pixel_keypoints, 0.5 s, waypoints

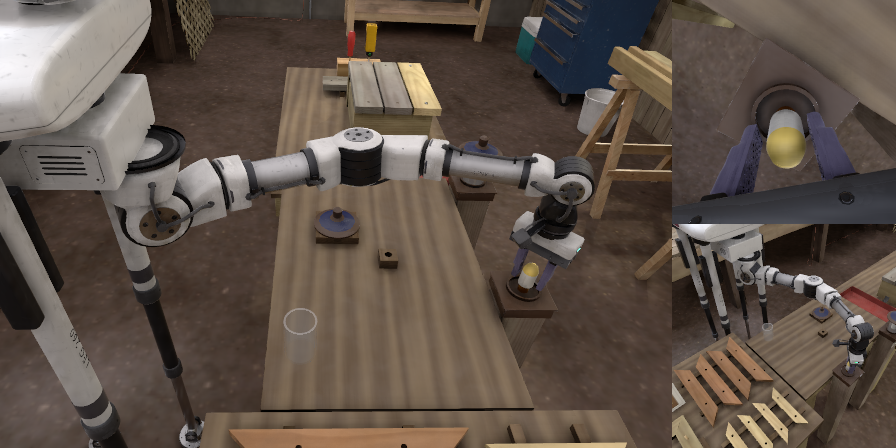R 378 102 915, -5 78 63, -72 -47 52, 42. Base. Camera 720, 5 -78 -63

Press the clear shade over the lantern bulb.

R715496489708580490679555490 B500500500
